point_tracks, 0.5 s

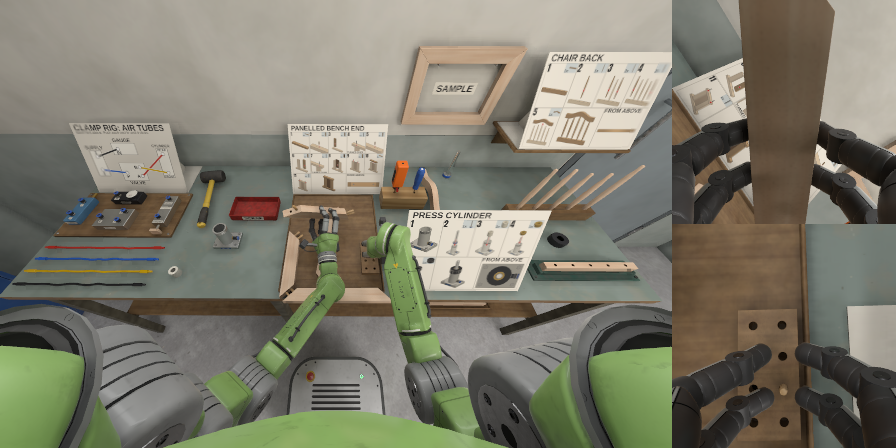R 141 94 799, 0 22 98, 100 1 0, 16, tips 19 -16 146, 18 16 147, -18 16 146, -18 -16 146. L -48 -35 782, -12 -88 45, 53 -45 -72, 37, tips 18 25 146, 18 -27 146, -18 -28 146, -18 25 145. Base. Head 0 54. Camera 780, 0 -59 -81
0: (381.6, 245.5, 0.681)
1: (369.6, 249.5, 0.799)
2: (379.8, 249.5, 0.799)
3: (0.019, -0.016, 0.146)
4: (0.018, 0.016, 0.147)
5: (-0.018, 0.016, 0.146)
6: (-0.018, -0.016, 0.146)
10: (324.8, 244.9, 0.728)
11: (325.3, 209.0, 0.762)
12: (317.4, 216.8, 0.803)
13: (0.018, 0.025, 0.146)
14: (0.018, -0.027, 0.146)
15: (-0.018, -0.028, 0.146)
16: (-0.018, 0.025, 0.145)
base: (0.000, 0.000, 0.000)
head: (0.001, 0.944)

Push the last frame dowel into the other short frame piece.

0: (381.3, 246.3, 0.684)
1: (369.5, 249.7, 0.801)
2: (379.5, 249.8, 0.801)
10: (324.8, 244.9, 0.727)
11: (324.2, 210.1, 0.766)
12: (318.4, 215.8, 0.797)
13: (0.019, -0.009, 0.131)
14: (0.017, 0.023, 0.117)
15: (-0.019, 0.023, 0.118)
16: (-0.019, -0.022, 0.116)
head: (0.002, 0.943)
